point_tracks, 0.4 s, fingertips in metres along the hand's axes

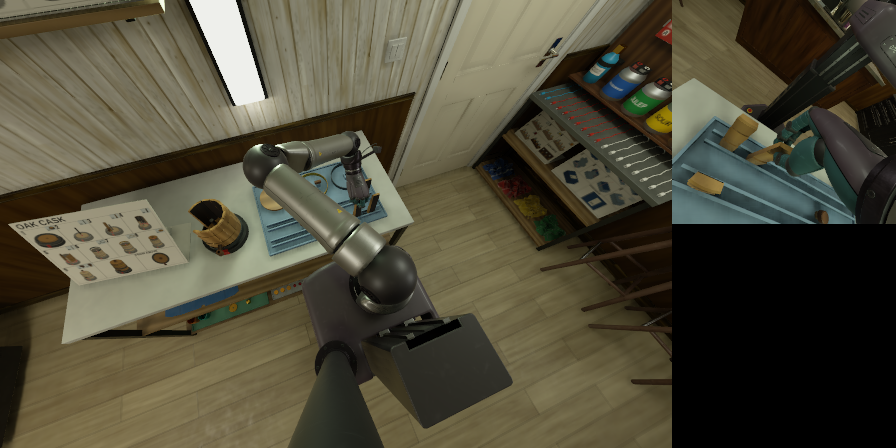R 95 -92 898, -1 43 90, 35 85 -40, 7, tips 15 34 124, 24 55 126, 6 57 125, -9 40 59, -21 40 53. Base. Camera 918, 0 -43 -90
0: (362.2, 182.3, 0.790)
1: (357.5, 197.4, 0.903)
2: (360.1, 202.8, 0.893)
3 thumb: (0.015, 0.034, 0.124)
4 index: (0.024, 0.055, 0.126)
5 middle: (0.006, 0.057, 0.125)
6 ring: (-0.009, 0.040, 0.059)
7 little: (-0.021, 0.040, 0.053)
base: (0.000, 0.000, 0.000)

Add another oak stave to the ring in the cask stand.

0: (363.0, 176.2, 0.758)
1: (358.3, 193.4, 0.870)
2: (360.4, 197.5, 0.862)
3 thumb: (0.016, 0.044, 0.122)
4 index: (0.023, 0.049, 0.124)
5 middle: (0.006, 0.054, 0.124)
6 ring: (-0.010, 0.042, 0.057)
7 little: (-0.021, 0.040, 0.052)
